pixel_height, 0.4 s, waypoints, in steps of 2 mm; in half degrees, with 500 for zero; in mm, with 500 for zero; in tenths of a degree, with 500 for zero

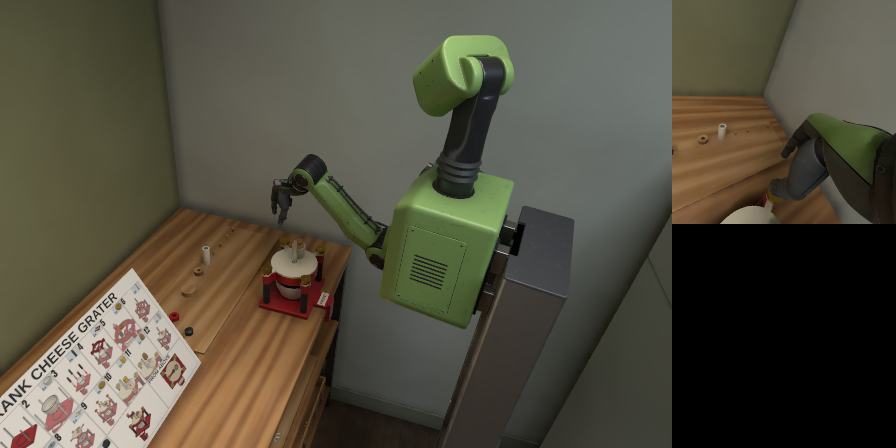R -101 758 1153, -14 99 -5, -42 -1 91, 21, tips 15 21 125, 15 72 126, 7 43 74, -10 40 66. Base. Camera 1849, 5 56 83, 100 -9 0

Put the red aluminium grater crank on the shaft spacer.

R274212548500501502500t500500500i500500500m500500500r500500500
